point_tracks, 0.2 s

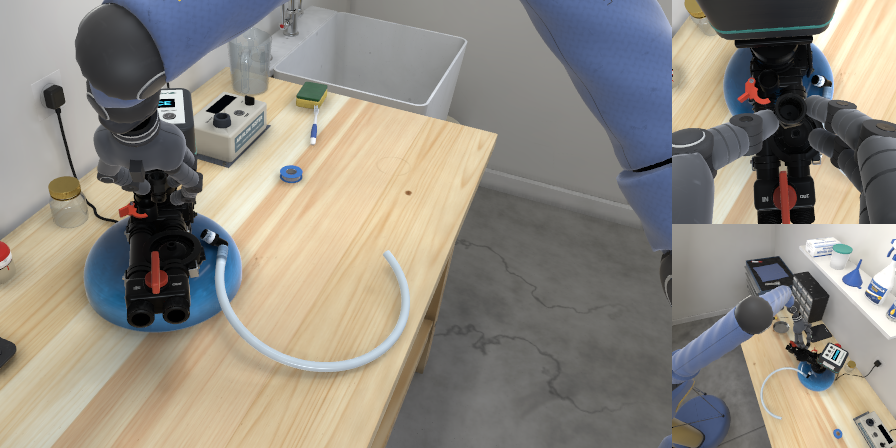R -266 -56 971, -14 35 93, 99 2 14, 25, tips 0 -16 175, 15 27 183, -15 35 178. Camera 869, 7 -78 -62
0: (140.8, 146.8, 0.860)
1: (136.0, 183.9, 0.968)
2: (167.6, 184.9, 0.974)
3: (0.000, -0.016, 0.175)
4: (0.015, 0.027, 0.183)
5: (-0.015, 0.035, 0.178)

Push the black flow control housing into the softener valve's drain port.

0: (131.2, 152.9, 0.850)
1: (133.3, 188.7, 0.960)
2: (154.6, 188.9, 0.965)
3: (0.000, -0.004, 0.170)
4: (0.015, 0.009, 0.178)
